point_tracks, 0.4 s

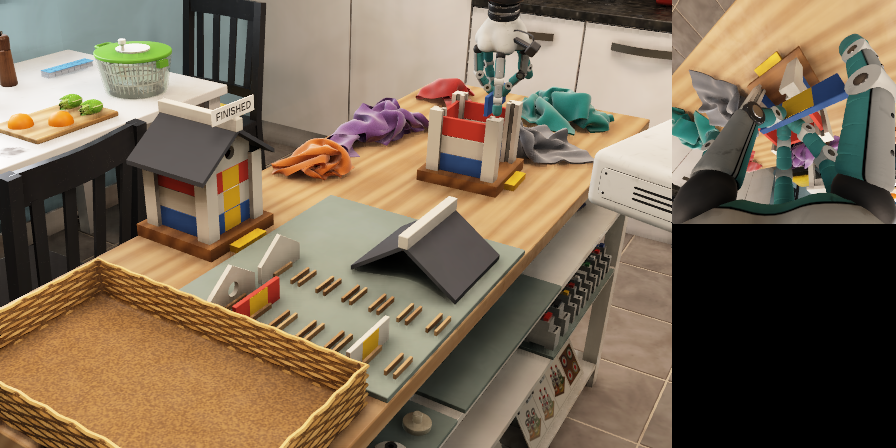R 326 -270 1601, 6 82 56, -87 -24 44, 4, tips 0 -9 146, 89 -29 145, 6 8 146, -6 8 146, -91 -29 145. Base. Camera 696, 1 -89 -45
0: (501.6, 30.3, 1.533)
1: (503.8, 88.9, 1.596)
2: (492.5, 86.9, 1.606)
3: (0.000, -0.009, 0.146)
4: (0.089, -0.029, 0.145)
5: (0.006, 0.008, 0.146)
6: (-0.006, 0.008, 0.146)
7: (-0.091, -0.029, 0.145)
base: (0.000, 0.000, 0.000)

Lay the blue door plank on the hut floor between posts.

0: (512.9, 26.7, 1.596)
1: (517.6, 83.6, 1.656)
2: (500.7, 80.7, 1.672)
3: (0.000, 0.018, 0.124)
5: (-0.008, -0.014, 0.127)
6: (0.008, -0.013, 0.127)
